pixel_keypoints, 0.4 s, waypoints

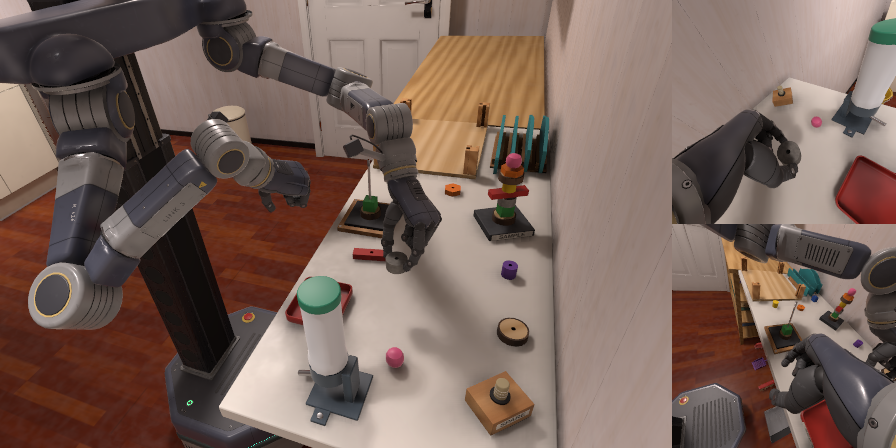R -101 -44 855, -11 56 82, 87 -35 35, 25, tips 15 19 124, 15 74 126, 6 44 74, -10 40 66, -21 39 59. L 110 59 755, -21 91 37, -63 -41 66, 19, tips 15 -23 124, 16 -69 125, 6 -45 63, -10 -42 56, -22 -42 51. Base. Camera 609, -8 -81 -59

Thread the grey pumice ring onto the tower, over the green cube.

R449403500437472499459459501t500500501i500500500m500500500r500500500l500500500 L575373518551466515560473528t501484496i502515496m500500500r500500500l500500500 B500500500
